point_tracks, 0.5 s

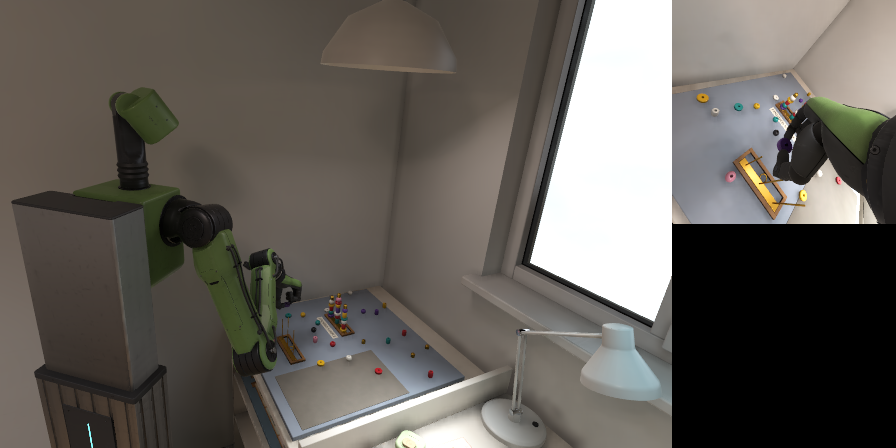R -160 273 1333, -2 96 28, 65 -20 73, 9, tips 17 29 106, 18 62 108, 6 44 67, -10 41 59. Base. Camera 1624, 7 -94 -33
0: (285.7, 272.2, 1.300)
1: (283.1, 307.5, 1.323)
2: (289.5, 304.4, 1.344)
3: (0.017, 0.029, 0.106)
4: (0.018, 0.062, 0.108)
5: (0.006, 0.044, 0.067)
6: (-0.010, 0.041, 0.059)
base: (0.000, 0.000, 0.000)

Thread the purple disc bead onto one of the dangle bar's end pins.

0: (285.2, 282.8, 1.290)
1: (282.2, 316.6, 1.323)
2: (287.8, 313.7, 1.340)
3: (0.016, 0.031, 0.106)
4: (0.019, 0.057, 0.106)
6: (-0.010, 0.041, 0.060)
